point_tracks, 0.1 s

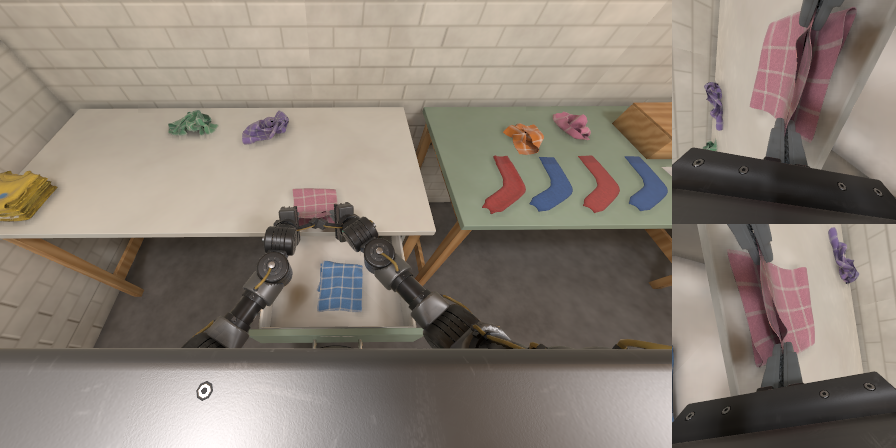R -9 -34 845, -35 -29 89, -5 -94 -33, 2. L -135 -26 840, 3 -33 94, 5 94 33, 2. Base. Head 0 57. Camera 1528, 0 -54 -84
0: (346.3, 223.5, 0.738)
1: (332.6, 216.2, 0.848)
2: (332.3, 209.9, 0.841)
10: (287.3, 227.9, 0.726)
11: (295.1, 218.5, 0.843)
12: (294.4, 212.2, 0.836)
base: (0.000, 0.000, 0.000)
head: (0.002, 0.999)

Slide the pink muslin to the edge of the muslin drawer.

0: (346.6, 227.2, 0.738)
1: (332.9, 219.1, 0.848)
2: (332.6, 213.4, 0.842)
10: (287.7, 231.8, 0.728)
11: (295.4, 221.8, 0.844)
12: (294.8, 215.8, 0.837)
